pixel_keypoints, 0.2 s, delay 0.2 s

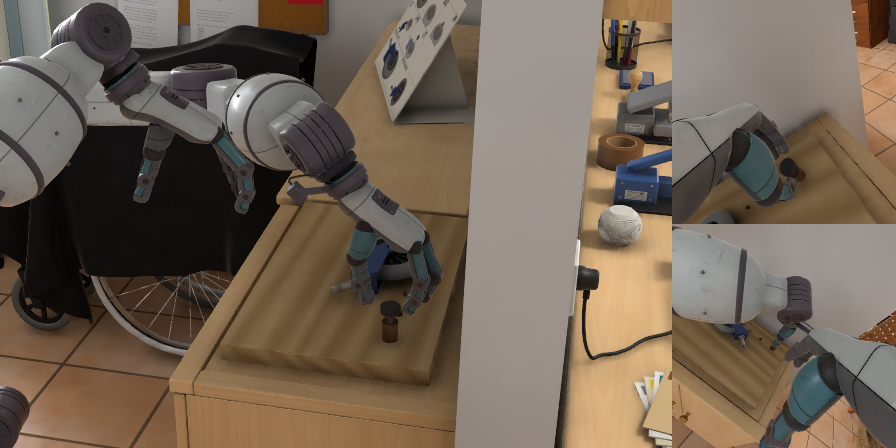R -199 -42 1555, 0 90 45, 100 5 -9, 119, tips 21 -14 152, 30 130 154, 6 130 155. L 78 104 1620, -1 90 45, -96 -13 24, 43, tips 22 -26 153, 30 -89 154, 6 -89 154. Camera 916, 0 -90 -45

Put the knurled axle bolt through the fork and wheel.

R352332500 L554508503535614502568622504t500492500i500509500m500509500
